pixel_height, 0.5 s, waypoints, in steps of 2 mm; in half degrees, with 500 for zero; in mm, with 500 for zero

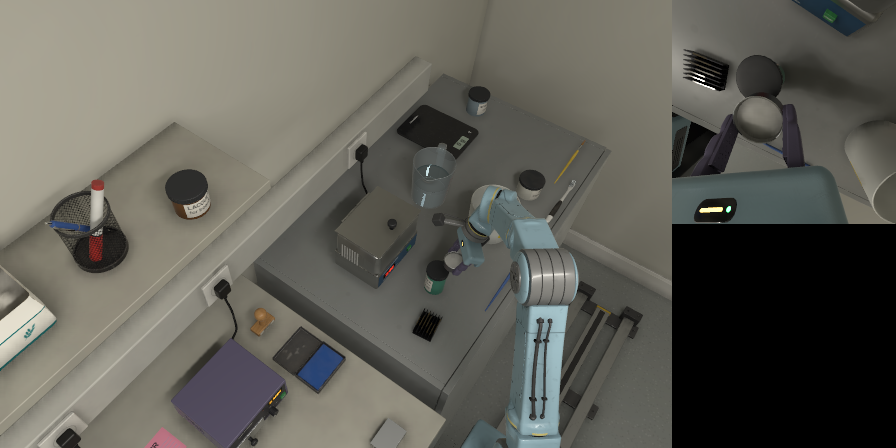R 292 1207 816, -38 93 -2, -4 0 100, 51. Camera 2176, 0 80 60, 100 0 0

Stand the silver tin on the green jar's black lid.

R438254479500500500495
